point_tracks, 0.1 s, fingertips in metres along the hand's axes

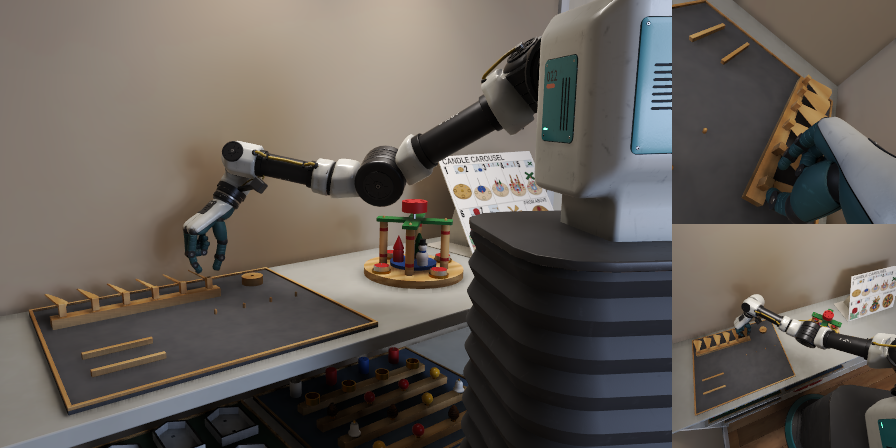R -270 87 1134, 2 99 17, -82 11 -57, 12, tips 15 27 125, 15 66 125, 6 44 74, -10 40 66, -21 40 60. Base. Camera 1205, 0 -98 -20
0: (203.1, 207.7, 1.115)
1: (213.6, 263.2, 1.143)
2: (199.0, 265.5, 1.125)
3 thumb: (0.015, 0.027, 0.125)
4 index: (0.015, 0.066, 0.125)
5 middle: (0.006, 0.044, 0.074)
6 ring: (-0.010, 0.040, 0.066)
7 little: (-0.021, 0.040, 0.060)
base: (0.000, 0.000, 0.000)

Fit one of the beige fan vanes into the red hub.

0: (203.2, 210.2, 1.116)
1: (213.7, 265.5, 1.145)
2: (199.0, 267.9, 1.126)
5 middle: (0.006, 0.043, 0.073)
6 ring: (-0.010, 0.040, 0.065)
base: (0.000, 0.000, 0.001)
